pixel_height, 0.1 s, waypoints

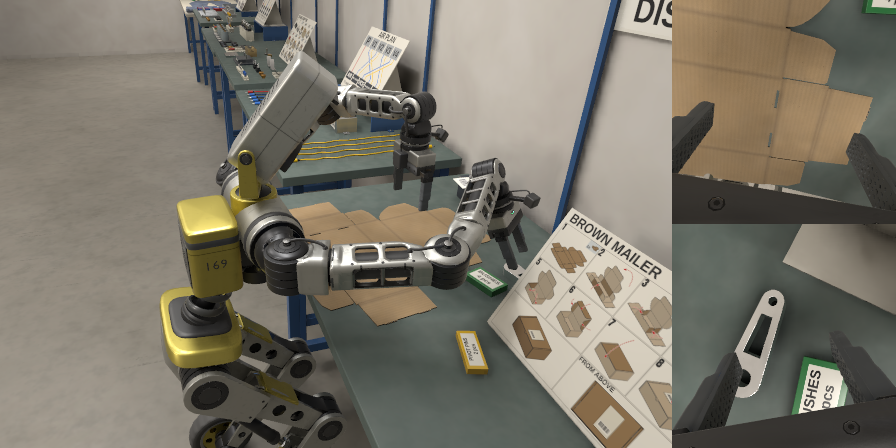R 432 629 994, 40 88 -24, -55 2 -84, 73. L 182 514 1074, 0 100 0, 38 0 -93, 110. Base. Camera 724, 1 48 87, 100 -1 0

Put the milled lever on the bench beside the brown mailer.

R523250096495511496500 L409194211500500500500 B500500500
